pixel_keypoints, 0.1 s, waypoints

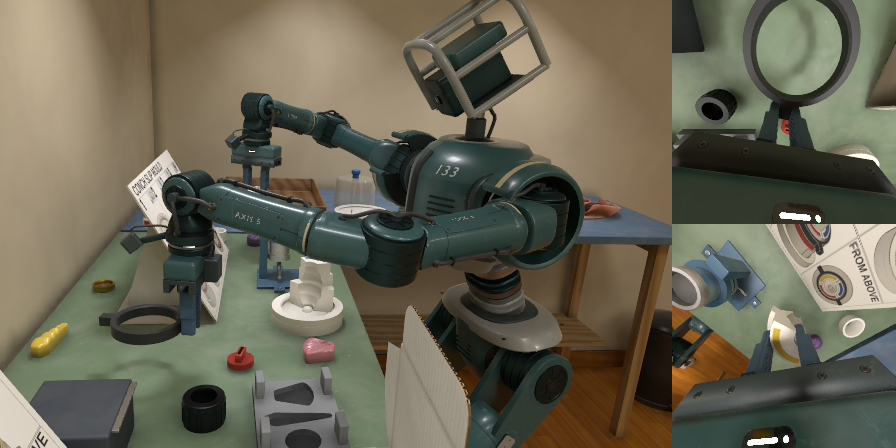R -194 -72 1329, -6 96 27, -95 -14 29, 30. L -226 155 853, -7 96 27, 4 -27 96, 15. Base. Camera 482, 5 -96 -27

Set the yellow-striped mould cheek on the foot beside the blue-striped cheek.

R416374476420450482411449471 L353538499356642492353651508 B500500500
